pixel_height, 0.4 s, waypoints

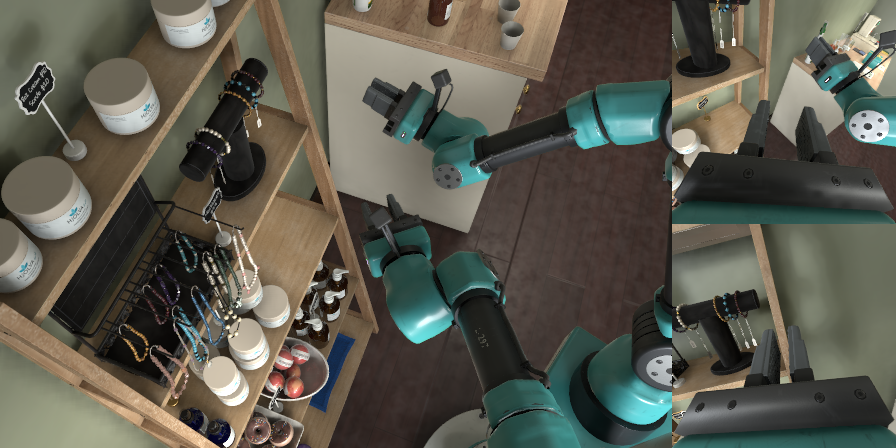R 58 837 740, -85 -23 47, 48 4 88, 13. L 59 824 482, -27 21 94, 95 -11 29, 32. Camera 1314, -1 87 49, 100 1 0

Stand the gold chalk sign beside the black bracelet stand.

R416088473497508498500 L347206402502473496500
